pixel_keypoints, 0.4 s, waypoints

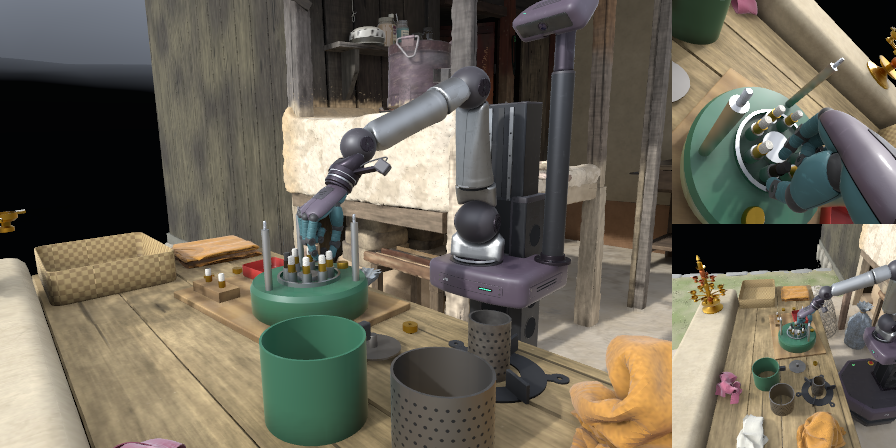R -24 59 924, 4 98 19, -77 15 -62, 13, tips 15 27 125, 15 66 125, 6 43 75, -10 41 66, -21 39 60. Base. Camera 347, -4 -98 -19

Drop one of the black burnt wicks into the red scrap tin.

R485453500492541498483544502t499506500i500496501m500500500r500500500l500500500 B500500500
